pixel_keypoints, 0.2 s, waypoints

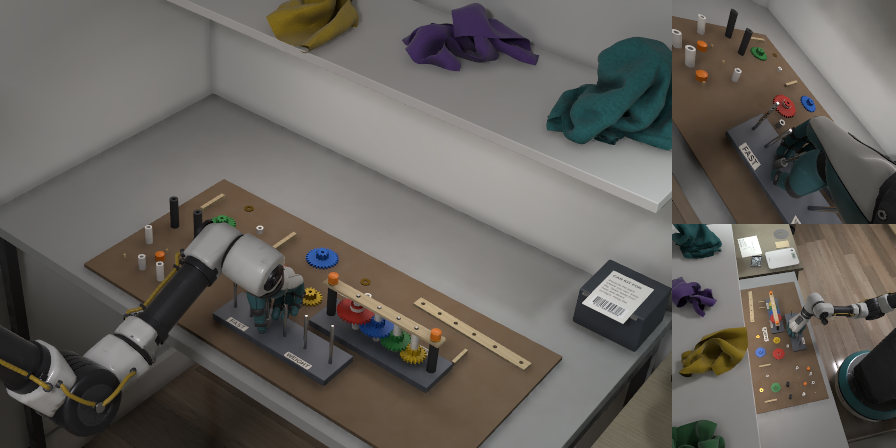R -115 154 1834, -5 80 60, 26 -57 78, 21, tips 15 29 124, 21 65 125, 4 65 125, -12 66 122, -28 67 109. Base. Camera 1263, 5 -80 -60

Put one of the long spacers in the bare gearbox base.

R430543495426640497433619494t500500500i500500500m500500500r500500500l500500500 B500500500
